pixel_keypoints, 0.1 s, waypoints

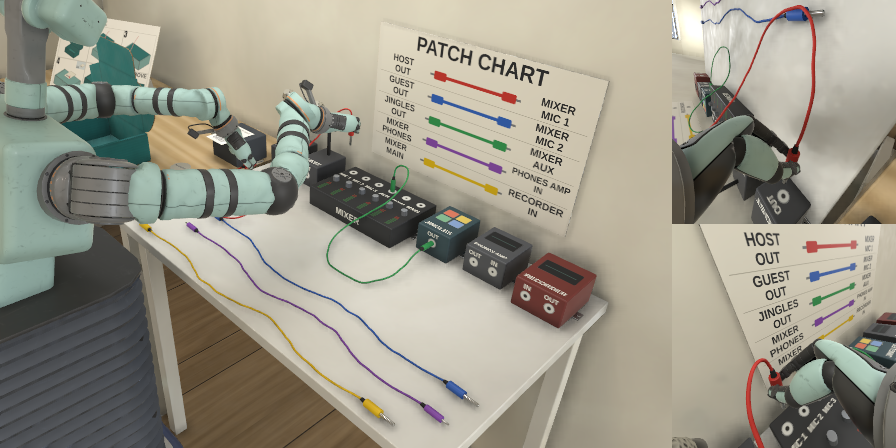R 37 -244 1494, 19 3 98, 97 16 -19, 2, tips 13 29 105, 13 50 106, 6 37 54. L -236 -162 1599, 16 37 92, -65 -66 38, 3, tips 13 -29 105, 14 -50 106, 6 -37 55. Base. Camera 1554, 3 -85 -53

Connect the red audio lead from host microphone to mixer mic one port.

R509347511514360509519360510t501512496i502487496m500501499 L401379505414409504417414506t501488496i501511496m500500499 B500500500
